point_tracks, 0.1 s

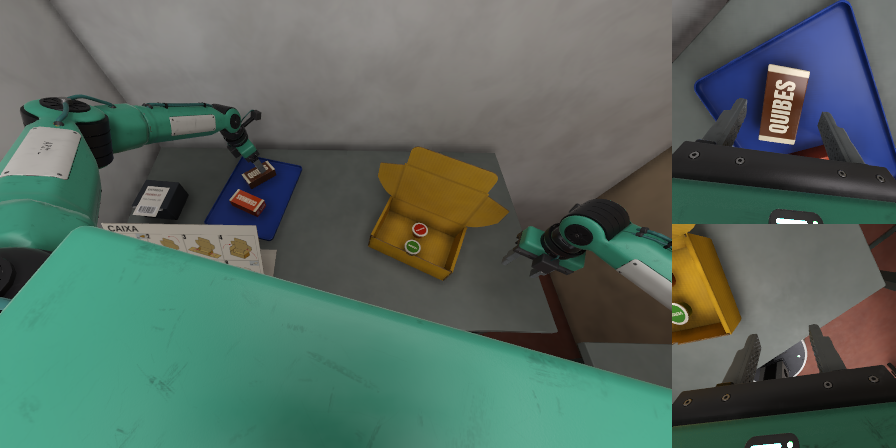R 443 101 654, 0 48 88, 87 43 -23, 55. L -283 -219 958, 16 37 92, 62 69 -38, 82. Base. Camera 818, 0 -49 -87
0: (555.4, 244.4, 0.549)
1: (503.8, 257.8, 0.663)
2: (536.1, 272.6, 0.645)
10: (238.0, 138.3, 0.848)
11: (261.9, 169.5, 0.939)
12: (247.3, 152.1, 0.977)
base: (0.000, 0.000, 0.000)

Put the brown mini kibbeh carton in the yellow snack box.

0: (555.4, 244.4, 0.549)
1: (503.7, 257.8, 0.663)
2: (536.1, 272.5, 0.645)
10: (239.0, 141.0, 0.857)
11: (262.3, 171.4, 0.948)
12: (248.3, 154.6, 0.985)
